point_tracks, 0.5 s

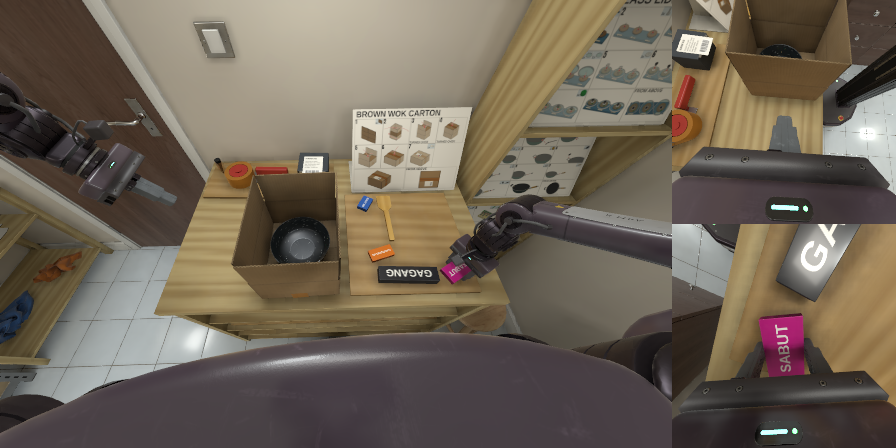R 383 141 704, 0 56 83, -51 -71 48, 54. L -374 -55 500, 57 44 69, 3 83 -55, 0. Base. Head -6 56. Camera 1490, 0 -56 -83
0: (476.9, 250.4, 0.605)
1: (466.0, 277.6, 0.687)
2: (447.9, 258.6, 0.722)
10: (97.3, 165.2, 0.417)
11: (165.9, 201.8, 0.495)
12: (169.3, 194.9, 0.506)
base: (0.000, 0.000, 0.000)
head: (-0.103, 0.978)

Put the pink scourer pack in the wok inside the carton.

0: (482.3, 242.1, 0.571)
1: (468.8, 270.3, 0.655)
2: (452.3, 253.4, 0.686)
10: (97.4, 165.2, 0.417)
11: (166.0, 201.8, 0.495)
12: (169.4, 194.8, 0.506)
head: (-0.105, 0.977)
